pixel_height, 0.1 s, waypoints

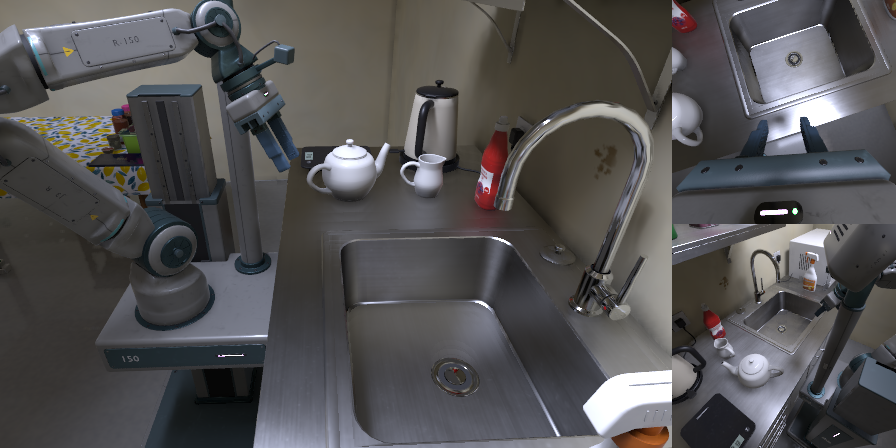R -84 271 670, 46 89 -9, -19 0 -98, 46. Camera 673, 0 52 86, 100 0 0

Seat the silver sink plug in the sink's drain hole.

R314164389500500500500
